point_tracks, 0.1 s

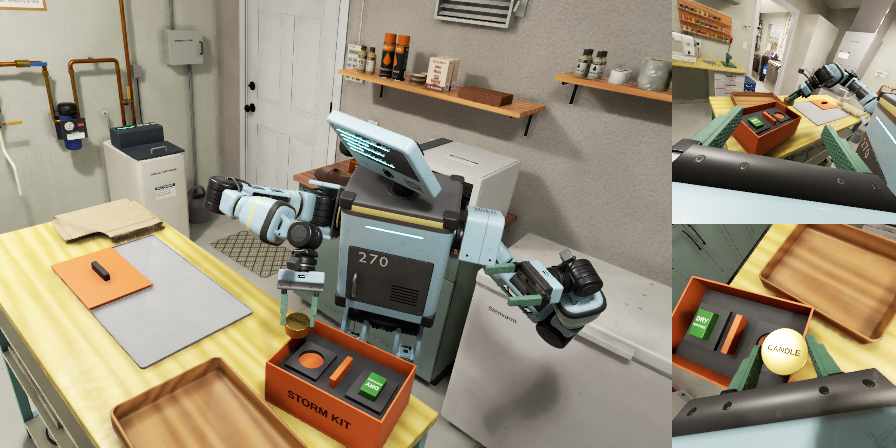R -92 234 1120, -8 98 -16, -100 -8 -4, 58. L 388 143 1089, -99 6 -14, -15 -50 85, 110. Base. Camera 1890, 9 -89 -45
0: (301.1, 270.4, 1.140)
1: (313.0, 321.4, 1.122)
2: (280.5, 318.9, 1.119)
10: (547.5, 279.9, 1.106)
11: (488.2, 268.0, 1.145)
12: (513.7, 301.8, 1.034)
base: (0.000, 0.000, 0.000)

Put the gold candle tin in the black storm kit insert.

0: (313.9, 281.3, 1.130)
1: (325.1, 332.7, 1.113)
2: (294.9, 330.6, 1.110)
10: (547.6, 279.8, 1.106)
11: (488.4, 267.8, 1.145)
12: (513.8, 301.6, 1.034)
